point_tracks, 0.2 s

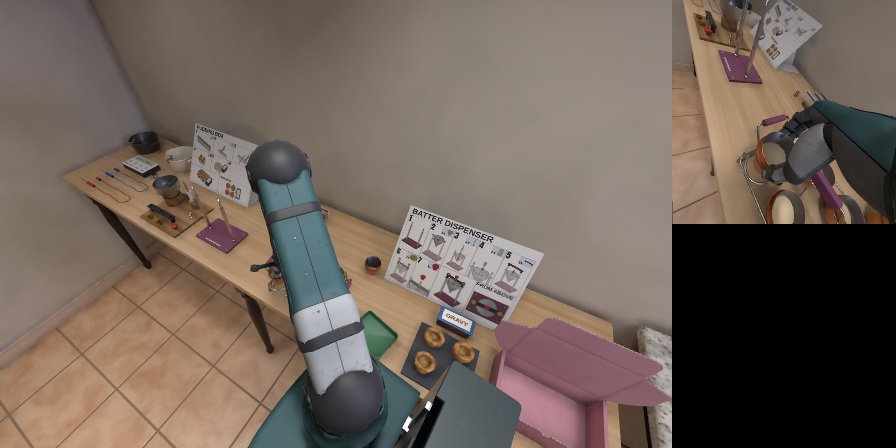R -200 155 982, -21 71 67, -12 -70 70, 50, tips 16 13 124, 21 78 125, 4 78 125. Base. Head -52 45. Camera 935, 0 -71 -71
0: (279.0, 245.4, 0.901)
1: (276.0, 277.0, 0.957)
2: (276.6, 260.3, 1.006)
3: (0.016, 0.013, 0.124)
4: (0.021, 0.078, 0.125)
5: (0.004, 0.078, 0.125)
base: (0.000, 0.000, 0.000)
head: (-0.907, 0.787)

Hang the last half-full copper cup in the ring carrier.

0: (278.9, 246.0, 0.902)
1: (276.0, 275.7, 0.964)
2: (276.5, 262.5, 1.003)
3: (0.017, 0.027, 0.123)
4: (0.021, 0.069, 0.124)
5: (0.004, 0.073, 0.124)
head: (-0.906, 0.787)
